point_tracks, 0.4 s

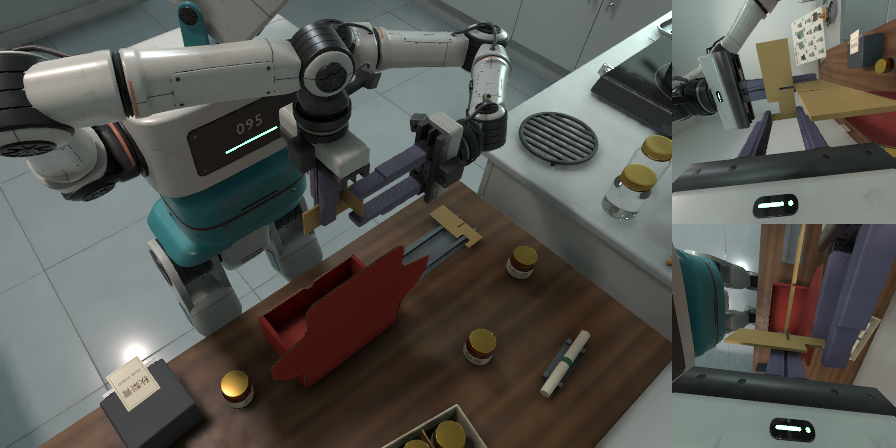R -16 -16 760, 0 63 78, 62 61 -49, 2. L 34 -28 705, -78 48 -40, -1 63 77, 45. Base. Camera 928, 0 -62 -78
0: (322.6, 153.0, 0.667)
1: (319.9, 208.1, 0.765)
2: (328.9, 216.9, 0.755)
10: (422.5, 164.3, 0.753)
11: (359.0, 217.7, 0.730)
12: (361.1, 186.1, 0.679)
base: (0.000, 0.000, 0.000)

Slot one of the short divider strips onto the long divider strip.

0: (322.5, 152.8, 0.667)
1: (320.2, 208.3, 0.765)
2: (328.5, 216.4, 0.755)
10: (421.1, 164.9, 0.755)
11: (357.8, 216.1, 0.729)
12: (359.6, 188.6, 0.685)
